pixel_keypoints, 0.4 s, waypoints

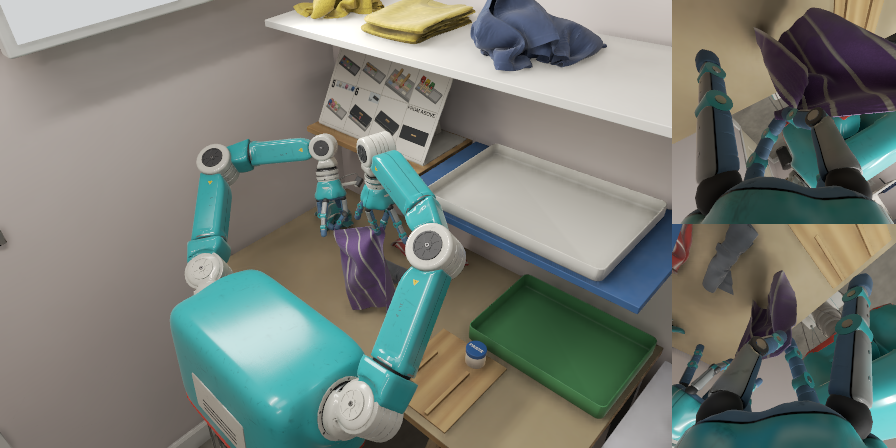R 106 10 1329, 8 81 58, -73 45 -52, 0, tips 0 -5 125, 83 0 119, 0 7 128, -76 0 122. L -3 6 1482, 14 97 20, 92 -5 -40, 0, tips 0 6 122, 83 0 119, 0 -7 121, -75 0 122. Base. Camera 1153, -8 -80 -59

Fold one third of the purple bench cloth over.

R540435496t500522485i502500498m500466477r500500500 L494448513506513500500514498t500485490i502500498m500519487r500500500
